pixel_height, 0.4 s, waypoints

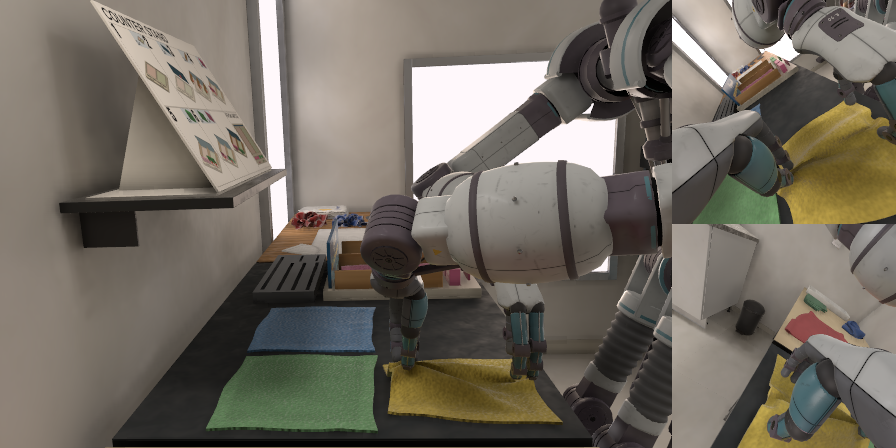R 285 381 818, 0 100 -1, -7 -1 -100, 68, tips 21 14 153, 30 102 154, 6 102 155. L 101 367 811, -1 100 1, -8 0 -100, 0, tips 22 -46 154, 30 -64 155, 6 -62 154. Base. Camera 434, -1 18 98, 100 4 0

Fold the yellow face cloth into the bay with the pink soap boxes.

R516364035499502500501t500500500i500500500m500500500 L406353067500499499500t502481494i499514495m501504498 B500500500
